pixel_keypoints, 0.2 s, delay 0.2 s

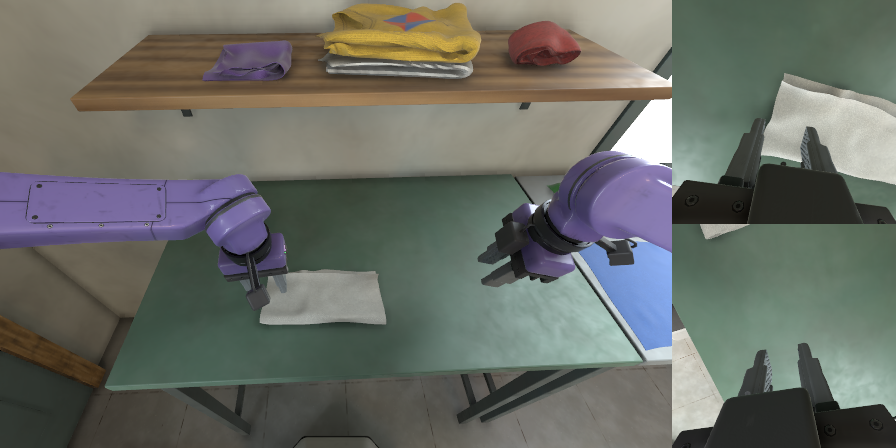R 256 75 484, -18 51 84, 11 -84 53, 30. L -122 111 532, 4 62 79, 99 -13 6, 40. Base. Head 0 48. Camera 518, 0 -67 -74

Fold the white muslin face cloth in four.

R732515489672587493668546493 L416539510449592502417592513 B500500500
